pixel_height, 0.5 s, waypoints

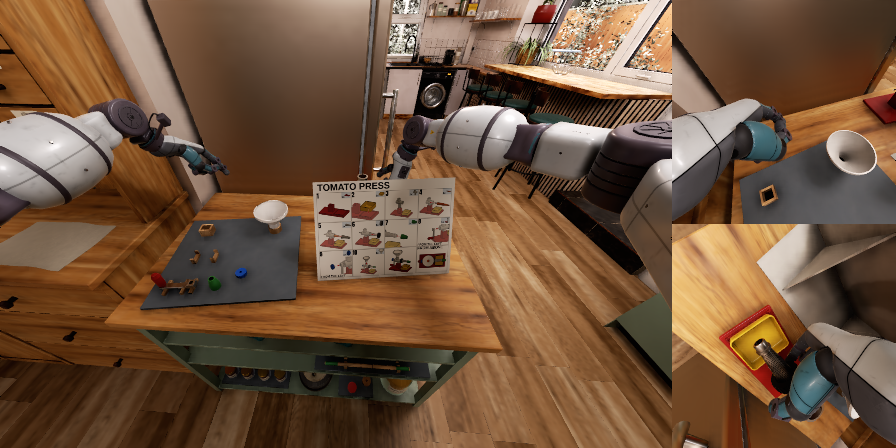R 170 457 757, -43 62 66, -8 70 -71, 44, tips 22 15 153, 21 106 154, 8 54 93. L -409 375 643, 36 92 -15, -1 -15 -99, 0, tips 45 -95 117, 41 -136 150, 7 -50 80. Base. Head -10 41. Camera 594, 0 65 76, 100 0 0

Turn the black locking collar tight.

R379183146500500500499t500498500i500495500m500500500 L210181219t500500501i500501500m500500500 B500500500
